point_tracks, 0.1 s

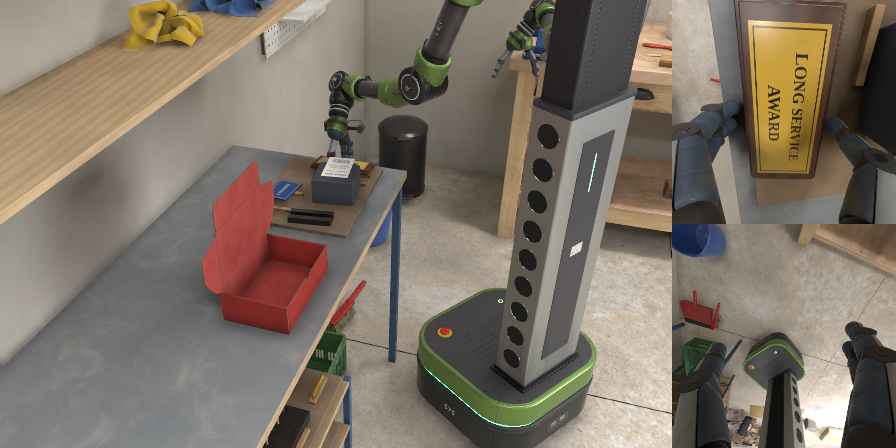R 640 -539 2408, 2 83 56, 100 -7 6, 126, tips 0 -75 146, 12 74 147, -12 74 147. L 12 -186 2079, 5 92 40, -37 39 -84, 97, tips 0 56 145, 12 -55 146, -12 -61 146. Base. Camera 1026, -2 -83 -55
0: (518.7, 38.8, 2.342)
1: (494.3, 73.0, 2.404)
2: (534.5, 70.8, 2.412)
3: (0.000, -0.075, 0.146)
4: (0.012, 0.074, 0.147)
5: (-0.012, 0.074, 0.147)
10: (336.7, 124.7, 2.031)
11: (331.6, 168.8, 2.030)
12: (345.6, 156.8, 2.129)
13: (0.000, 0.056, 0.145)
14: (0.012, -0.055, 0.146)
15: (-0.012, -0.061, 0.146)
base: (0.000, 0.000, 0.000)

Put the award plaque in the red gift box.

0: (518.8, 38.9, 2.342)
1: (494.3, 73.0, 2.404)
2: (534.6, 70.8, 2.413)
10: (336.4, 124.2, 2.031)
11: (332.7, 167.1, 2.038)
12: (344.1, 157.4, 2.119)
13: (0.000, 0.046, 0.145)
14: (0.012, -0.046, 0.146)
15: (-0.012, -0.049, 0.146)
